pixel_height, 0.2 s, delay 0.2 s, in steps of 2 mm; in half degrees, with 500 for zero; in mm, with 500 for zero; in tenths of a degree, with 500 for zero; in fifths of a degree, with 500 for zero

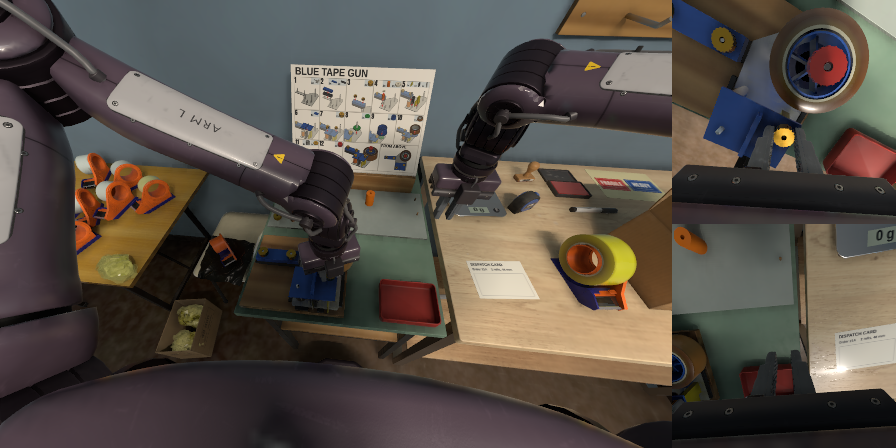R 247 396 331, 0 100 0, 100 0 -10, 16. L -13 476 219, 0 100 0, 96 0 29, 24. Base. Head 6 53. Camera 1438, 0 80 60, 100 0 0

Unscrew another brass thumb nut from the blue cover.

R443212521500500500500 L329272481500390500490 B500500500 E501500
